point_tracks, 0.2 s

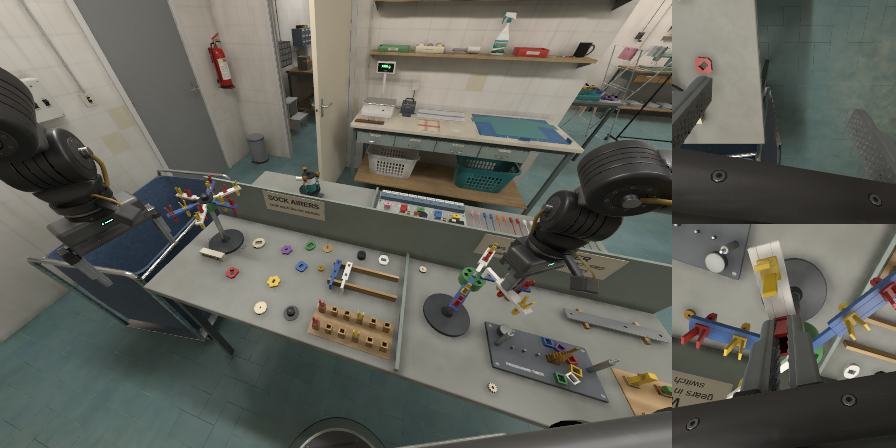R 400 137 512, 1 73 69, -97 18 -17, 8. L -391 65 445, 0 73 68, -51 59 -63, 110. Base. Camera 1623, 0 -73 -69
0: (543.0, 248.9, 0.430)
1: (515.1, 281.6, 0.515)
2: (504.8, 284.3, 0.510)
10: (93.4, 209.4, 0.363)
11: (99.8, 280.6, 0.404)
12: (169.7, 235.5, 0.486)
base: (0.000, 0.000, 0.000)

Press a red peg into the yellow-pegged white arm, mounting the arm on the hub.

0: (537.1, 254.6, 0.441)
1: (509.1, 286.1, 0.525)
2: (501.9, 288.0, 0.521)
10: (94.5, 209.1, 0.364)
11: (100.6, 280.1, 0.405)
12: (170.4, 235.2, 0.487)
